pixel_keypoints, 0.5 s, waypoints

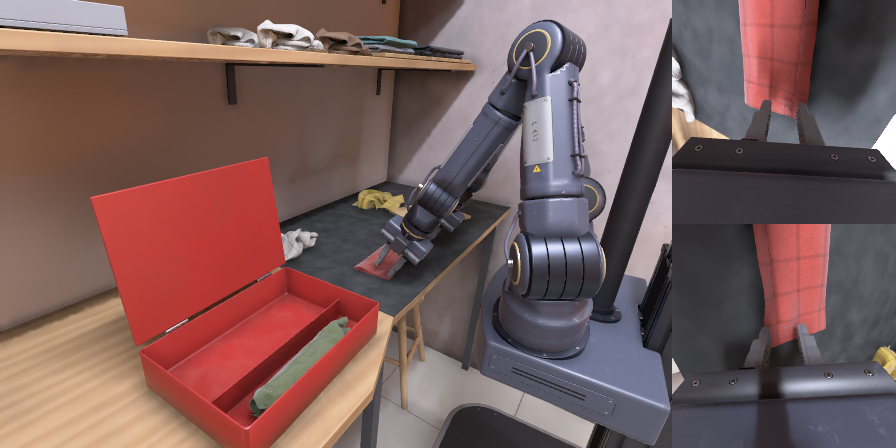R 255 34 1107, -41 71 58, -72 -64 27, 31. L 122 103 930, -42 70 57, 71 64 -27, 30. Base. Camera 471, 2 -93 -38

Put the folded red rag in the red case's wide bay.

R600464511592522501577510506 L565502511557570498540554504
